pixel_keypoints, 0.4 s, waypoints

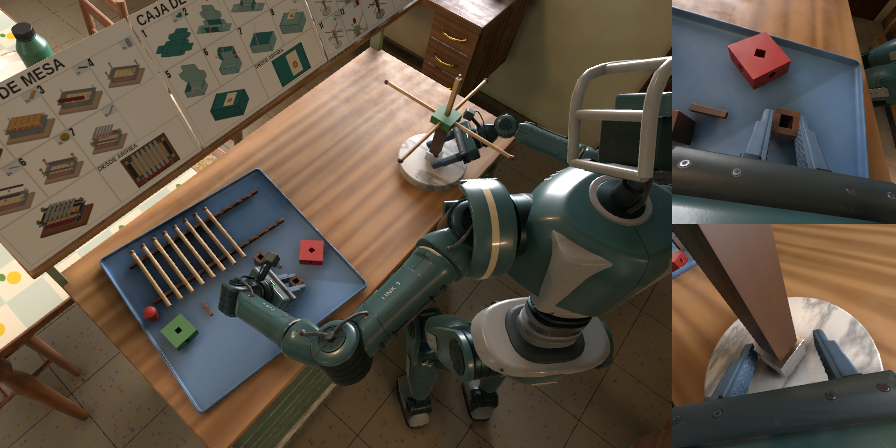R 280 -200 1397, -87 31 38, -7 -84 53, 67. L -97 143 1173, 53 -4 85, 66 64 -38, 26. Base. Camera 1916, 4 -54 -84

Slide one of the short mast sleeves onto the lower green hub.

R634379512598421516593388515 L427594491462587496456578487 B500500500
